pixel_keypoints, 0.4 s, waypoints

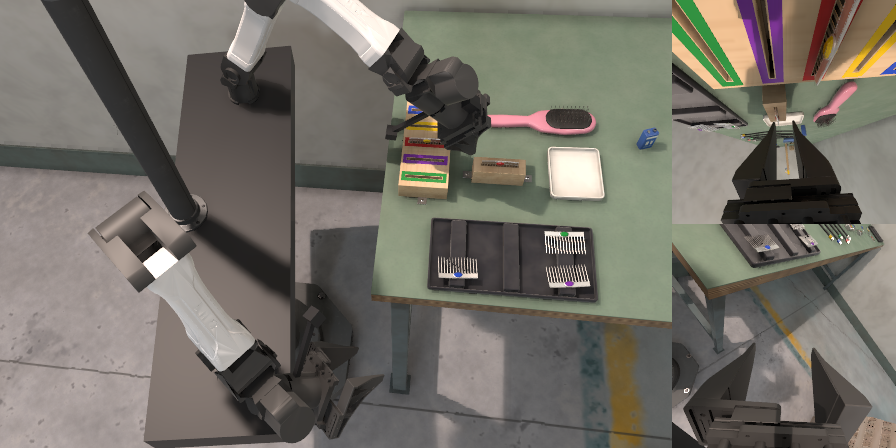R 47 231 1048, 81 8 58, 50 42 -76, 75. L 257 -150 1222, 76 36 54, 7 -87 48, 22. Camera 1085, -9 -50 -86

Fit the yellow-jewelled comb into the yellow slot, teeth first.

L535312528577345528577371528
